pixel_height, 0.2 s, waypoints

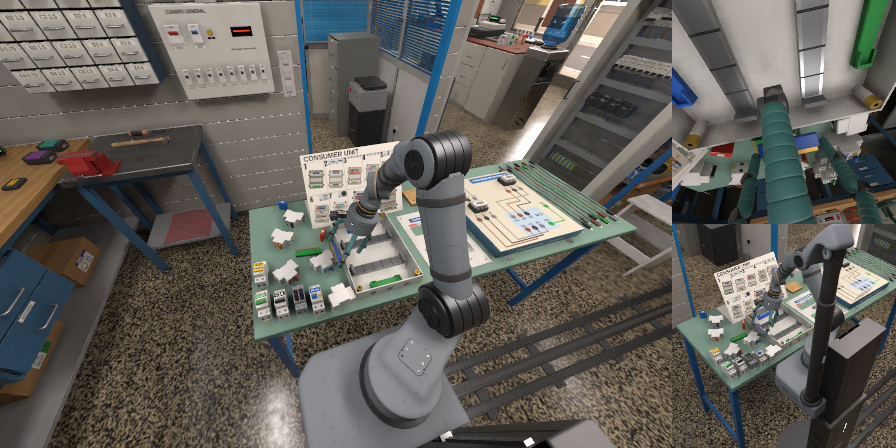R 24 673 483, -33 94 -9, 70 18 -69, 116. Base. Camera 734, 0 73 68, 100 0 0

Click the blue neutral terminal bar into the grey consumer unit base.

R342252059500500500498 B500500500
